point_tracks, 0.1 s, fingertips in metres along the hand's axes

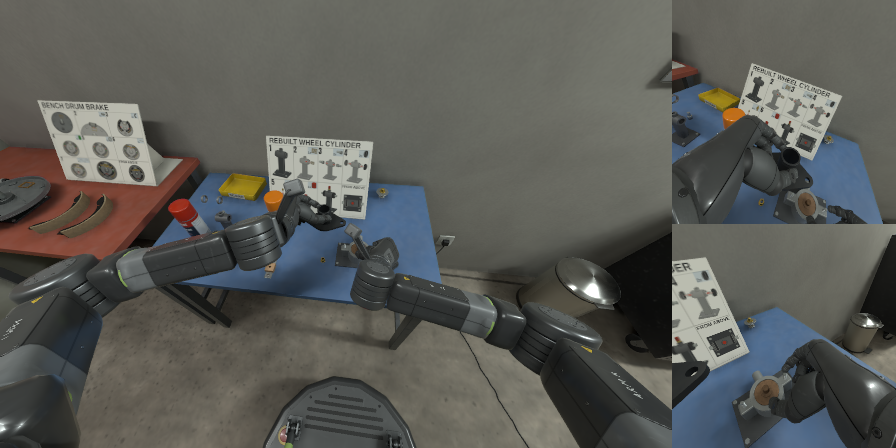R 89 68 628, -31 7 95, 86 -41 31, 26, tips 15 18 124, 15 76 125, 6 43 74, -10 40 66, -21 39 59. L -34 -29 544, 69 12 71, 47 67 -57, 14, tips 16 -25 124, 15 -65 125, 6 -45 64, -10 -41 57, -22 -41 52. Base. Head 7 40. Camera 612, -2 -64 -77
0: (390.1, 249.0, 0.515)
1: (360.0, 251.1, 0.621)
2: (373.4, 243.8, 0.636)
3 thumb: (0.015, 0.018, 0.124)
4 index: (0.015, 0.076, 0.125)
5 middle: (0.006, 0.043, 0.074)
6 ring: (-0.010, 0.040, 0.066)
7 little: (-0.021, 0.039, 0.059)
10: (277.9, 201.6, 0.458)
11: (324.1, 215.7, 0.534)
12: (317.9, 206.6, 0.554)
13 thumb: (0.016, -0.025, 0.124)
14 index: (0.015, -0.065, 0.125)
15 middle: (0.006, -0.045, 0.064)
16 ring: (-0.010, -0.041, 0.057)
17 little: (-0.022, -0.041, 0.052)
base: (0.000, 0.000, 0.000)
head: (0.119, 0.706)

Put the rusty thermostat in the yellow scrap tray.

0: (386.7, 248.2, 0.517)
1: (357.2, 250.3, 0.624)
2: (370.6, 243.1, 0.638)
5 middle: (0.006, 0.044, 0.074)
6 ring: (-0.010, 0.040, 0.065)
10: (250.9, 186.1, 0.425)
11: (303.0, 201.6, 0.505)
12: (299.6, 196.3, 0.516)
13 thumb: (0.019, -0.053, 0.115)
14 index: (0.020, -0.039, 0.115)
15 middle: (0.006, -0.044, 0.064)
16 ring: (-0.010, -0.042, 0.057)
17 little: (-0.021, -0.041, 0.051)
head: (0.116, 0.707)
